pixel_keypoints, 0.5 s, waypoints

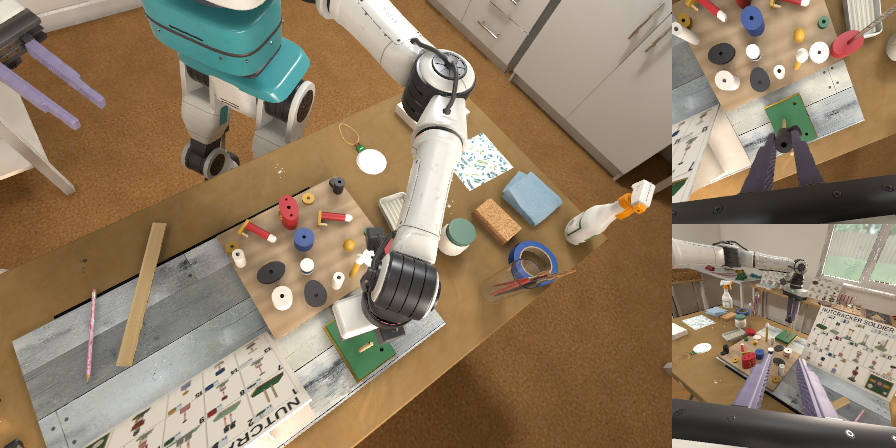R -387 -176 551, 75 61 25, -49 77 -42, 40. L 46 176 625, -11 42 90, 94 -24 23, 24. Base. Camera 801, 11 -42 -90

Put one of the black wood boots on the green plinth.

R172242500 L530643631523657605514663614 B500500500
